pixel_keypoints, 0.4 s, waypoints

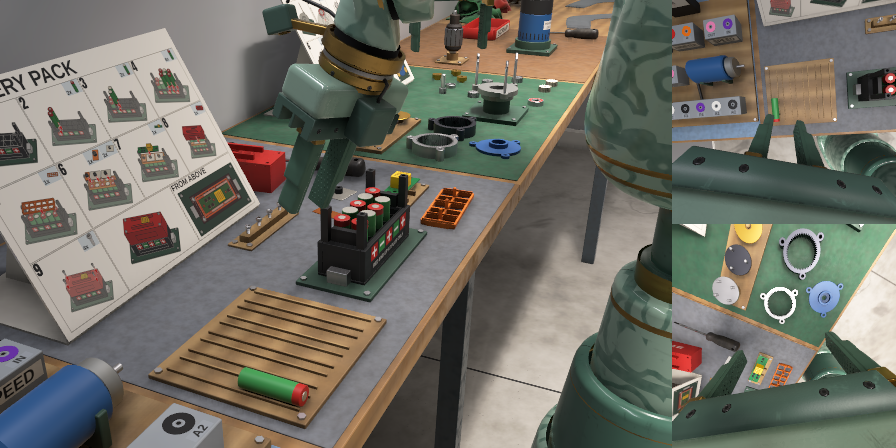R 194 -312 1283, 0 91 43, 98 -9 18, 110. L -26 -27 683, -34 81 47, 67 -14 73, 29. Base. Camera 467, 0 -91 -42

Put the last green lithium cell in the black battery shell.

R615130500574231500646226500 L530442451474568474442594467 B500500500
